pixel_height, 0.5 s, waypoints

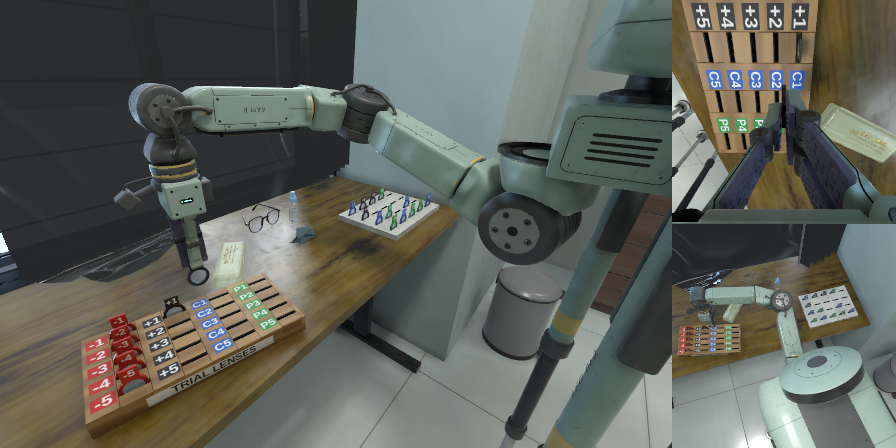R -244 302 468, 1 100 0, -61 1 79, 3. Base. Camera 451, 1 44 90, 100 -2 0

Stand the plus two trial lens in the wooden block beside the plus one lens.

R166274138501499502497 B500500500
